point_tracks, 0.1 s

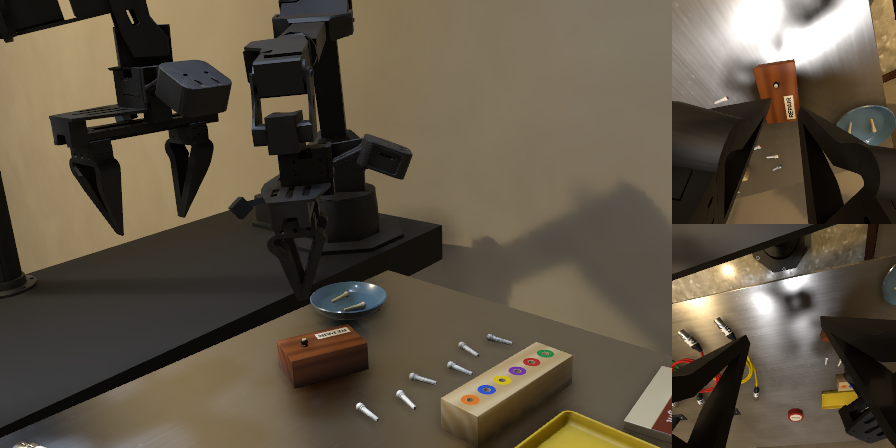R -173 -9 648, 5 95 29, 68 -25 69, 66. L -30 59 687, 10 96 25, 2 -26 97, 26. Camera 351, -6 -95 -30
0: (133.7, 83.6, 0.613)
1: (110.0, 224.5, 0.619)
2: (189.0, 202.5, 0.678)
10: (290.9, 164.0, 0.656)
11: (306.4, 274.9, 0.709)
12: (303.3, 290.6, 0.664)

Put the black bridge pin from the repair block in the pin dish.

0: (134.0, 83.4, 0.613)
1: (110.0, 224.2, 0.619)
2: (189.1, 202.5, 0.678)
10: (287.3, 178.2, 0.656)
11: (303.2, 288.2, 0.708)
12: (299.8, 304.7, 0.664)
